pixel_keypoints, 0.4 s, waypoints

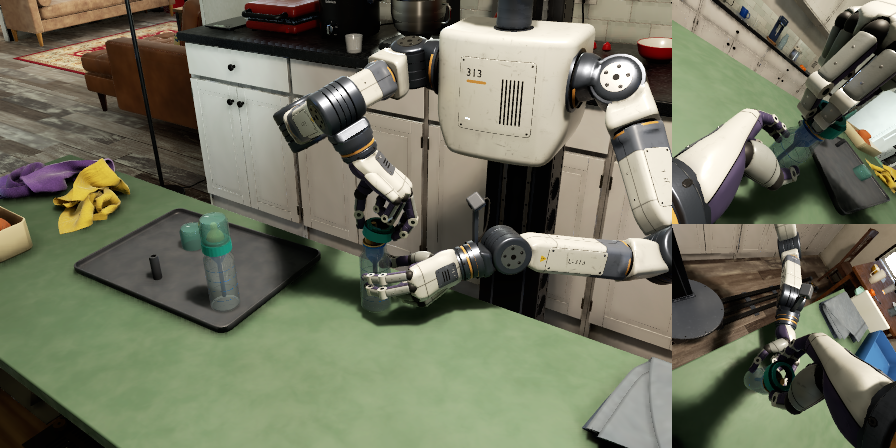R 74 4 1104, -16 85 50, 96 24 -11, 45, tips 14 16 124, 24 76 126, 6 76 126, -10 43 56, -22 41 51. L 74 85 1146, -84 5 54, 47 -43 77, 47, tips 15 -17 124, 24 -78 125, 6 -78 125, -10 -43 56, -22 -41 51. Base. Camera 686, -5 -88 -47

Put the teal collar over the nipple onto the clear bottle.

R556410502527500502556511503t501519496i499490499m500490498r500499500l501499501 L604570500547560495535582505t502468491i498517497m500516496r500500500l500500500 B500500500
